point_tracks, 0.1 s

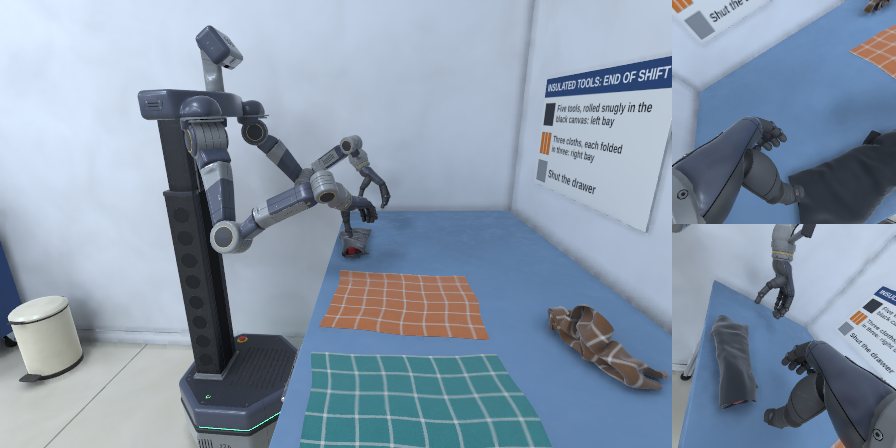R 70 6 1128, 23 82 53, 58 -55 60, 71, tips 15 4 125, 21 90 125, 4 90 125, -13 89 122, -28 91 109. L 136 -80 1351, -15 98 12, -98 -17 10, 70, tips 15 -4 125, 21 -88 125, 4 -88 125, -12 -89 122, -28 -91 109. Base. Camera 1282, -4 -95 -30
0: (349.2, 192.4, 1.064)
1: (349.0, 233.1, 1.101)
2: (364.5, 217.3, 1.155)
3: (0.015, 0.004, 0.125)
4: (0.021, 0.090, 0.125)
5: (0.004, 0.090, 0.125)
6: (-0.013, 0.089, 0.122)
7: (-0.028, 0.091, 0.109)
10: (376.1, 170.5, 1.336)
11: (359.2, 200.2, 1.355)
12: (382.5, 203.9, 1.346)
13: (0.015, -0.004, 0.125)
14: (0.021, -0.088, 0.125)
15: (0.004, -0.088, 0.125)
16: (-0.012, -0.089, 0.122)
17: (-0.028, -0.091, 0.109)
base: (0.000, 0.000, 0.000)

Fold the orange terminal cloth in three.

0: (351.2, 188.8, 1.066)
1: (349.7, 229.3, 1.103)
2: (367.5, 215.6, 1.149)
3: (0.015, 0.006, 0.125)
4: (0.021, 0.088, 0.125)
5: (0.004, 0.087, 0.125)
6: (-0.013, 0.087, 0.122)
7: (-0.027, 0.089, 0.109)
10: (376.8, 168.9, 1.337)
11: (361.3, 199.0, 1.358)
12: (383.4, 202.0, 1.350)
13: (0.015, -0.008, 0.125)
14: (0.021, -0.086, 0.125)
15: (0.004, -0.087, 0.125)
16: (-0.012, -0.088, 0.122)
17: (-0.027, -0.089, 0.109)
